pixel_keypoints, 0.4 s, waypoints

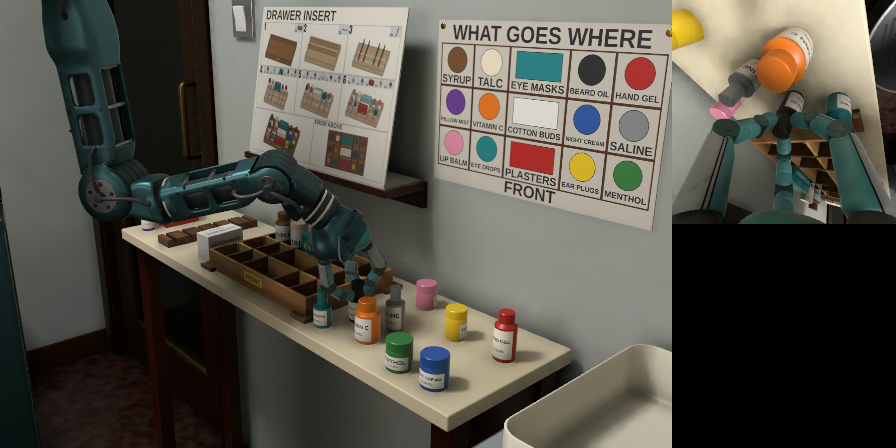R 34 101 1157, 26 74 62, -92 0 38, 21, tips 0 -18 153, 16 9 152, -17 10 153. Base. Camera 1335, -1 -95 -31

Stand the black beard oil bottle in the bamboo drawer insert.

R499486500525567503512567497t500510495i489494494m513492493 B500500500
